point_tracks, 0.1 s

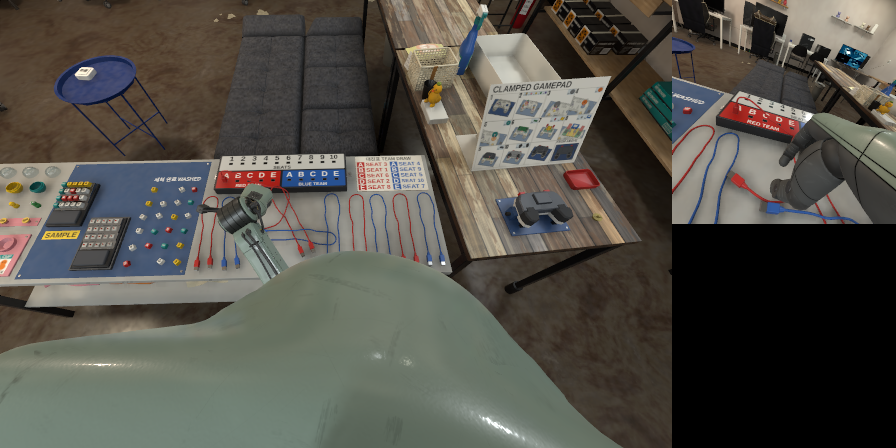R -270 -40 872, -25 40 88, 24 -86 45, 12, tips 19 35 148, 21 78 150, 8 53 89, -13 48 80. Base. Camera 847, 0 -47 -88
0: (250.4, 192.3, 0.766)
1: (249.7, 214.8, 0.865)
2: (253.4, 206.6, 0.880)
3: (0.019, 0.035, 0.148)
4: (0.021, 0.078, 0.150)
5: (0.008, 0.053, 0.089)
6: (-0.013, 0.048, 0.080)
base: (0.000, 0.000, 0.000)

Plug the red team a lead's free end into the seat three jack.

0: (249.1, 196.6, 0.783)
1: (245.2, 217.0, 0.881)
2: (248.9, 209.0, 0.895)
3: (0.019, 0.034, 0.148)
4: (0.020, 0.078, 0.150)
5: (0.008, 0.052, 0.089)
6: (-0.013, 0.048, 0.079)
